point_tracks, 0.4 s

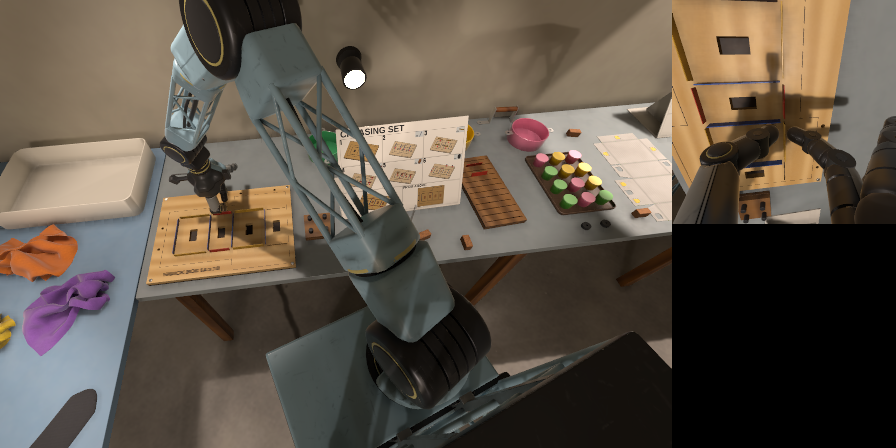R -361 -73 1040, 3 46 89, -7 -89 46, 10, tips 0 -19 176, 30 125 157, 0 14 178, -30 125 157. Base. Head -25 56. Camera 922, 0 -55 -83
0: (207.7, 178.4, 0.933)
1: (221.6, 204.0, 1.033)
2: (222.5, 196.1, 1.047)
3: (0.000, -0.019, 0.176)
4: (0.030, 0.125, 0.157)
5: (0.000, 0.014, 0.178)
6: (-0.030, 0.125, 0.157)
base: (0.000, 0.000, 0.000)
head: (-0.437, 0.983)

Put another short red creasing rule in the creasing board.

0: (232.4, 170.1, 0.884)
1: (244.5, 197.2, 0.985)
2: (246.6, 191.4, 0.995)
3: (0.000, -0.014, 0.175)
4: (0.030, 0.124, 0.157)
5: (0.000, 0.008, 0.176)
6: (-0.030, 0.124, 0.157)
